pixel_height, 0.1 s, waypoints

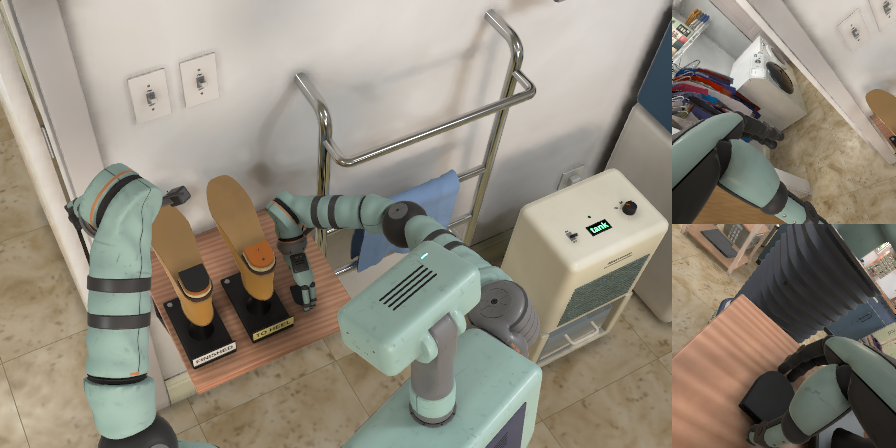R -12 1548 992, 0 100 -1, 31 -1 -95, 58, tips 13 3 104, 18 73 106, 3 74 105. L -276 907 658, 0 100 0, 73 0 -68, 81, tips 13 10 103, 18 -89 104, 3 -90 105. Base. Camera 1559, 3 79 61, 100 -4 0

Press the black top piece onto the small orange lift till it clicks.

R304292009500500499479t500507500i500494500m500492500 L105239652500500500500
